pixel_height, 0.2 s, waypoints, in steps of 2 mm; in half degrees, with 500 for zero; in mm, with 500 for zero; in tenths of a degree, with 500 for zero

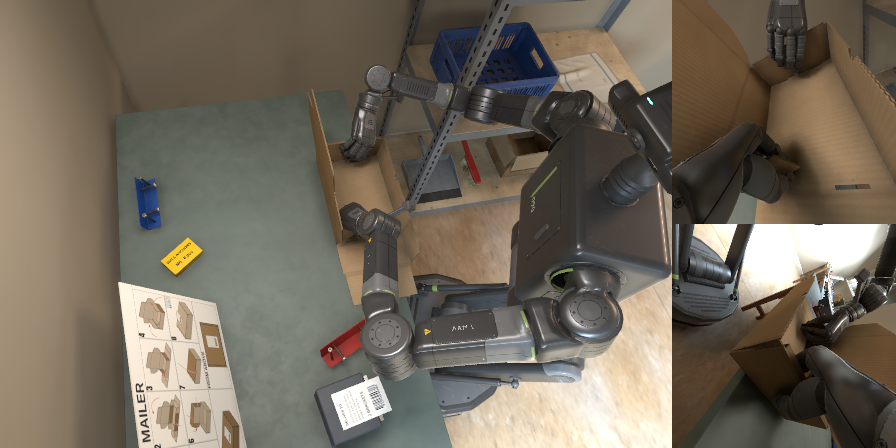R 142 1120 822, -48 87 -10, 24 2 -97, 13, tips 15 36 125, 22 72 126, 5 55 118, -13 54 116, -25 51 108. L 158 1144 583, 8 100 0, 56 -5 -83, 0, tips 14 -32 123, 20 -44 123, 5 -45 123, -12 -46 120, -27 -48 109. Base. Camera 1960, 8 88 46, 100 -9 0

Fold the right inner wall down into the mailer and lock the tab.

R348150418504504500487t501505499i500500500m500498499r501498499l501496499 L354232401499499498500t505475490i499512494m500506498r500501499l500500500 B500500500
